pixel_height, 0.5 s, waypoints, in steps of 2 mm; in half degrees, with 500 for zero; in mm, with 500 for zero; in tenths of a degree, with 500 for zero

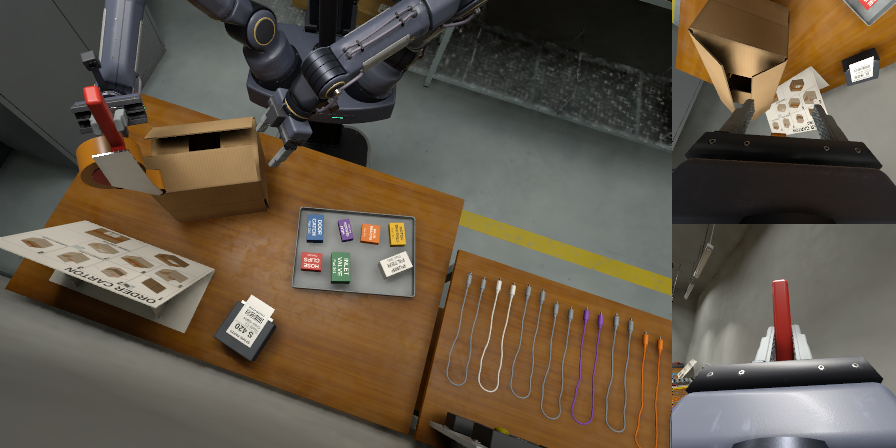R -338 566 357, 37 -63 -68, -92 -16 -35, 22. L -104 767 450, -53 82 -20, 36 0 -93, 84. Base. Camera 1937, 6 94 33, 100 -6 0

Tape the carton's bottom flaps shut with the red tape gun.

R108125686500500500478 L268144585500500500500 B470482401
